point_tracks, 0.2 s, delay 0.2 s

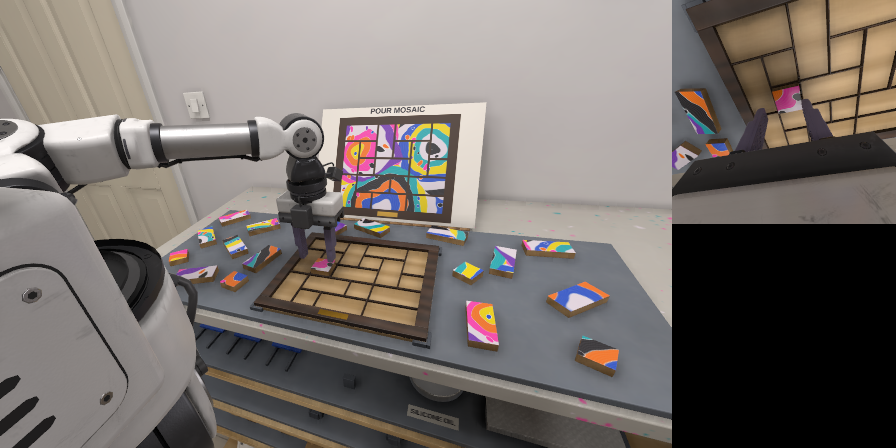R -37 56 598, 9 88 46, 93 9 -35, 48. Base. Camera 389, -9 -88 -47
0: (307.7, 194.6, 0.543)
1: (300.3, 249.8, 0.610)
2: (332.4, 254.0, 0.586)
base: (0.000, 0.000, 0.000)

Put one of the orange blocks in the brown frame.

0: (254.7, 198.4, 0.537)
1: (253.9, 252.9, 0.607)
2: (282.7, 259.0, 0.578)
